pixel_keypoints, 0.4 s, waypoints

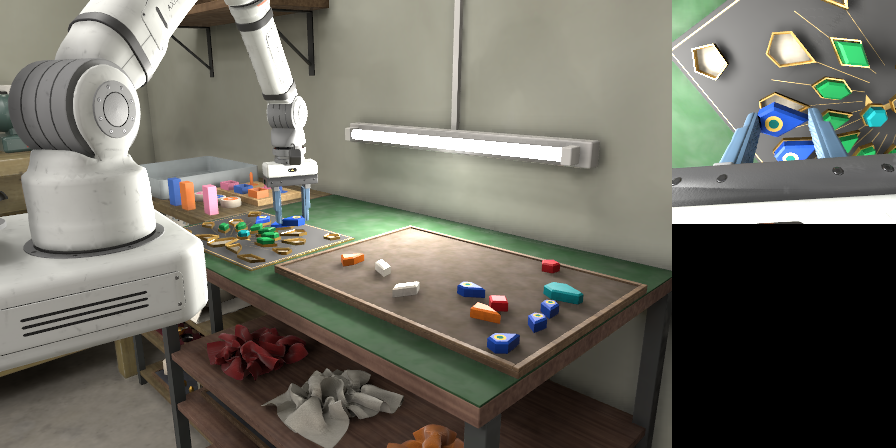R -96 -17 1215, 3 96 27, -95 11 -29, 49. Base. Camera 355, -3 -96 -27

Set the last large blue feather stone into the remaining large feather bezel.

R453416502469494501442498504 B500500500
